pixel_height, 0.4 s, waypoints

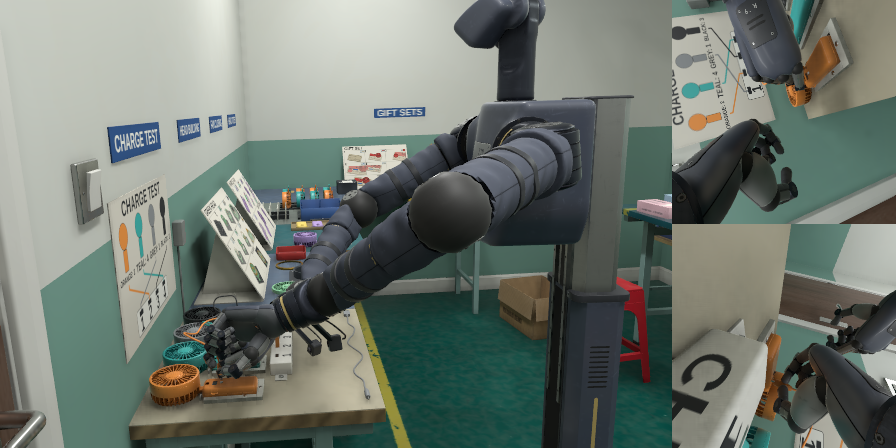R -241 479 947, -89 45 -9, 7 -6 -100, 0, tips 18 37 107, 19 55 109, 6 45 63, -10 43 56, -22 42 51. L -208 405 798, -61 49 -62, 71 -1 -70, 11, tips 18 -28 106, 18 -65 108, 7 -44 74, -10 -40 66, -21 -39 60. Base. Camera 521, -1 21 98, 100 3 0

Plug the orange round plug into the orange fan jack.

R218372038500500500500t505515490i503486490m500500500r500501500l500500500 L212370116500500500499t500500500i500500500m500500500r500500499l500500499 B500500500
